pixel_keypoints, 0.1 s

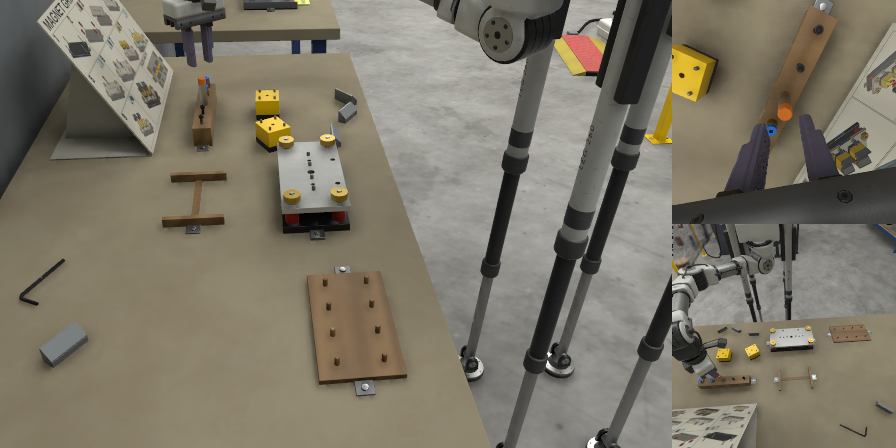R -274 -335 1263, -2 81 58, -72 39 -57, 28. Base. Camera 608, 2 -81 -58

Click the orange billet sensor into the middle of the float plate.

R357167503374253503354262503 B500500500
